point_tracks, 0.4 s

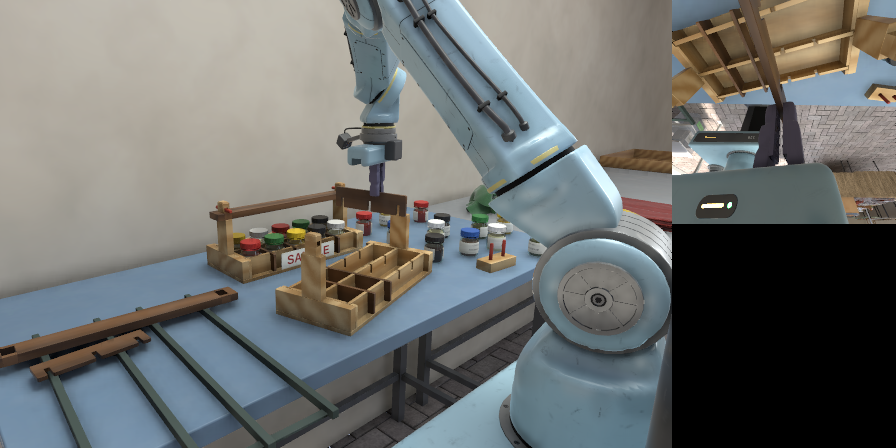R 80 -68 933, 0 96 26, 56 -22 80, 5. Base. Camera 383, 0 -97 -26
0: (377.7, 124.2, 0.901)
1: (373.2, 188.9, 0.923)
2: (379.6, 186.7, 0.943)
base: (0.000, 0.000, 0.000)

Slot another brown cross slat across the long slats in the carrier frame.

0: (378.1, 165.6, 0.925)
1: (374.7, 227.5, 0.948)
2: (379.5, 225.1, 0.964)
